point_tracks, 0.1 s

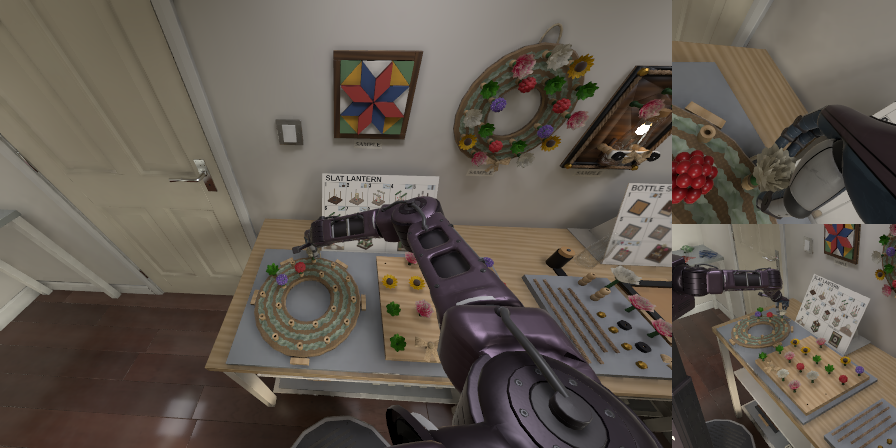R -81 90 788, 0 72 70, -36 -65 67, 44, tips 12 11 104, 21 67 105, 5 68 105, -9 35 49, -18 35 45. Base. Head -26 44. Camera 710, 0 -72 -70
0: (308.9, 224.2, 0.705)
1: (314.3, 255.9, 0.767)
2: (308.9, 242.4, 0.810)
3: (0.012, 0.011, 0.104)
4: (0.021, 0.067, 0.105)
5: (0.005, 0.068, 0.105)
6: (-0.009, 0.035, 0.049)
7: (-0.018, 0.035, 0.045)
base: (0.000, 0.000, 0.000)
head: (-0.452, 0.768)

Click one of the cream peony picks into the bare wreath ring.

0: (308.9, 225.5, 0.709)
1: (313.7, 255.2, 0.776)
2: (309.6, 244.9, 0.809)
3: (0.014, 0.040, 0.098)
4: (0.019, 0.054, 0.103)
5: (0.005, 0.054, 0.102)
6: (-0.009, 0.036, 0.047)
7: (-0.018, 0.035, 0.044)
head: (-0.451, 0.768)
